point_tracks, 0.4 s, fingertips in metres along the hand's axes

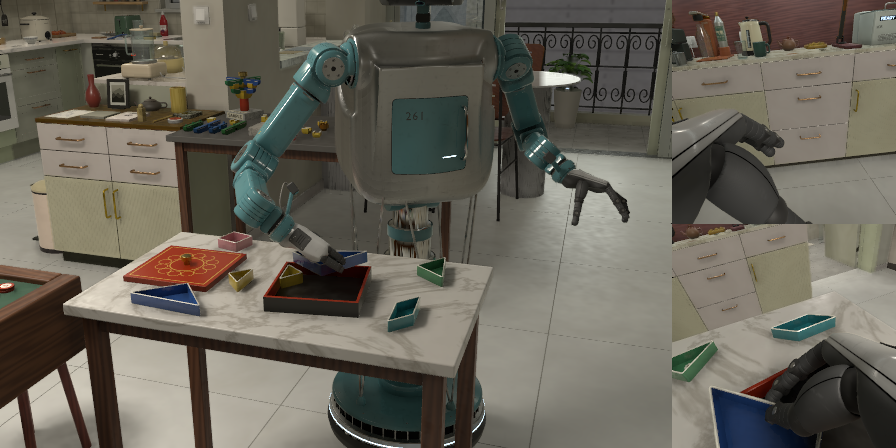R 2 85 1624, 54 45 71, 57 42 -71, 0, tips 15 41 124, 23 53 125, 7 56 125. L 637 -13 1772, 6 94 -33, -99 11 12, 96, tips 15 12 123, 21 -106 124, 4 -106 125. Base. Camera 668, -1 -95 -32
0: (304.9, 237.7, 1.539)
1: (333.4, 259.5, 1.631)
2: (338.6, 263.7, 1.617)
3 thumb: (0.015, 0.041, 0.124)
4 index: (0.023, 0.053, 0.125)
5 middle: (0.007, 0.056, 0.125)
10: (590.1, 171.8, 1.812)
11: (574.3, 220.0, 1.779)
12: (623.7, 214.8, 1.765)
13 thumb: (0.015, 0.012, 0.123)
14 index: (0.021, -0.106, 0.124)
15 middle: (0.004, -0.106, 0.125)
base: (0.000, 0.000, 0.000)

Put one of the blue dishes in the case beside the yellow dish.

0: (307.3, 239.1, 1.539)
1: (333.3, 261.2, 1.634)
2: (338.6, 265.7, 1.620)
3 thumb: (0.018, 0.059, 0.117)
4 index: (0.022, 0.047, 0.122)
5 middle: (0.005, 0.045, 0.120)
